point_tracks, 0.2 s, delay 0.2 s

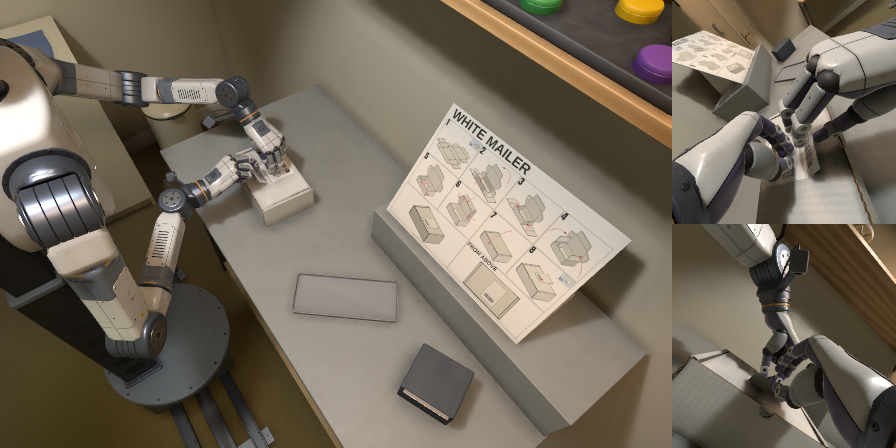R -231 -146 1172, 67 -6 74, 44 -77 -46, 14, tips 15 33 124, 24 62 126, 7 62 125, -10 41 66, -21 39 59. L -184 -160 1210, 10 64 76, -71 -49 51, 3, tips 15 -38 124, 23 -56 125, 6 -56 125, -10 -40 66, -22 -39 59. Base. Camera 997, 0 -57 -82
0: (211.5, 167.9, 1.083)
1: (248.2, 174.6, 1.180)
2: (252.6, 164.3, 1.164)
3: (0.015, 0.033, 0.124)
4: (0.024, 0.062, 0.126)
5: (0.007, 0.062, 0.125)
6: (-0.010, 0.041, 0.066)
7: (-0.021, 0.039, 0.059)
10: (259.6, 131.9, 1.119)
11: (267.1, 164.4, 1.216)
12: (272.3, 167.8, 1.205)
13: (0.015, -0.038, 0.124)
14: (0.023, -0.056, 0.125)
15: (0.006, -0.056, 0.125)
16: (-0.010, -0.040, 0.066)
17: (-0.022, -0.039, 0.059)
base: (0.000, 0.000, 0.000)

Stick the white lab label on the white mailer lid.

0: (209.9, 168.3, 1.082)
1: (246.7, 175.3, 1.179)
2: (251.3, 164.6, 1.163)
3: (0.015, 0.032, 0.124)
4: (0.024, 0.062, 0.125)
6: (-0.010, 0.041, 0.065)
10: (260.4, 134.0, 1.126)
11: (267.1, 165.7, 1.224)
12: (273.3, 169.9, 1.210)
13: (0.012, -0.033, 0.125)
16: (-0.010, -0.040, 0.067)
17: (-0.021, -0.039, 0.060)
